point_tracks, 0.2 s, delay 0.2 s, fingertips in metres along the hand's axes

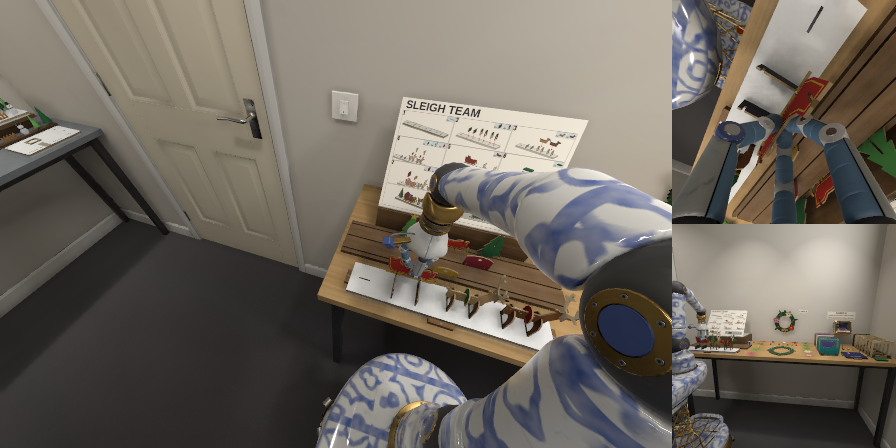R 189 109 601, -5 71 71, 31 -66 68, 1, tips 0 -10 146, 6 4 146, -6 4 146. Base. Head 16 48. Camera 605, 0 -67 -74
0: (427.9, 234.6, 0.517)
1: (412.0, 271.0, 0.594)
2: (412.8, 264.2, 0.609)
3 thumb: (0.000, -0.010, 0.146)
4 index: (0.006, 0.004, 0.146)
5 middle: (-0.006, 0.004, 0.146)
base: (0.000, 0.000, 0.000)
head: (0.288, 0.832)

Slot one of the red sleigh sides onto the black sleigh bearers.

0: (426.2, 239.2, 0.528)
1: (410.8, 274.3, 0.606)
2: (411.6, 267.8, 0.620)
3 thumb: (0.000, -0.002, 0.142)
4 index: (-0.002, -0.001, 0.140)
5 middle: (0.003, -0.002, 0.140)
